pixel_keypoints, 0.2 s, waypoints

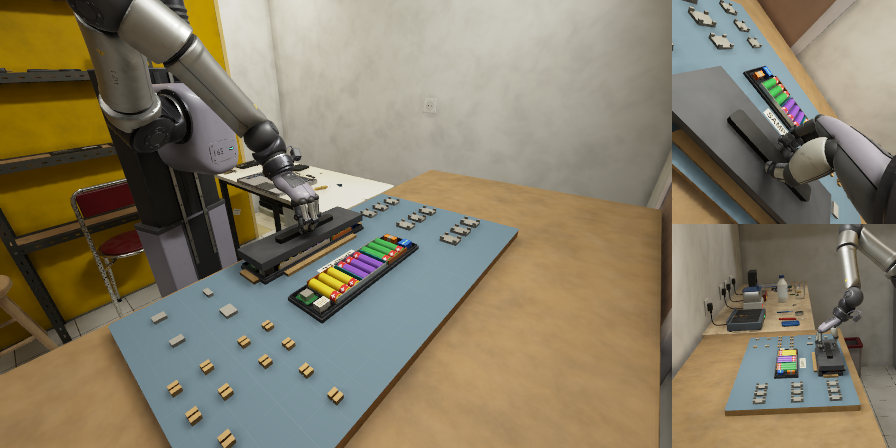R -61 2 641, 4 90 44, 75 26 -61, 16, tips 13 22 104, 18 50 105, 3 51 105, -11 50 102. Base. Camera 350, -4 -90 -44

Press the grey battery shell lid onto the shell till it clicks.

R465418491467499487474502502t500514496i500492497m500498499r500498500
